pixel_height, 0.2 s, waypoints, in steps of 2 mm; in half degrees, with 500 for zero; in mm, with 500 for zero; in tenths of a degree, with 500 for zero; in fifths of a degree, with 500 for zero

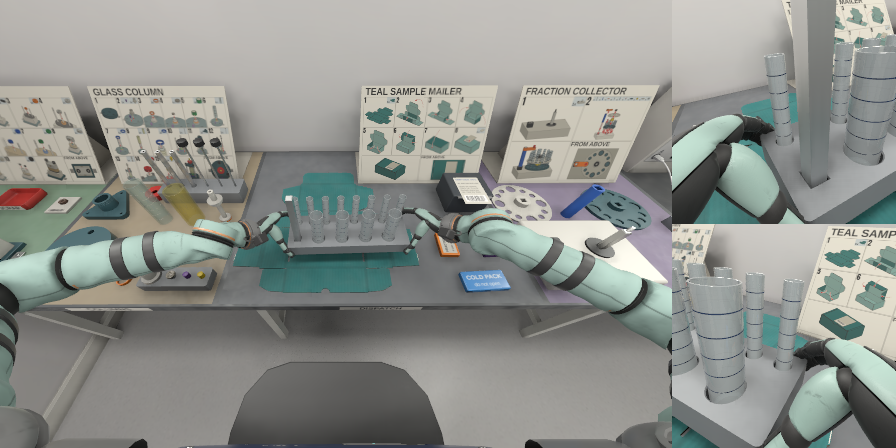R 165 470 345, -64 77 -3, -11 -5 99, 81, tips 10 -16 101, 17 94 100, 3 91 105. L -105 471 336, 64 77 2, -4 6 -100, 81, tips 11 16 101, 17 -94 99, 3 -92 104. Base. Head 0 46. Camera 1391, 0 78 62, 100 0 0

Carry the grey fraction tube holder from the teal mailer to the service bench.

R399223477500502500500t508534505i500476505m501476501 L292225477500500500500t508466505i499522505m500523501 B500500500
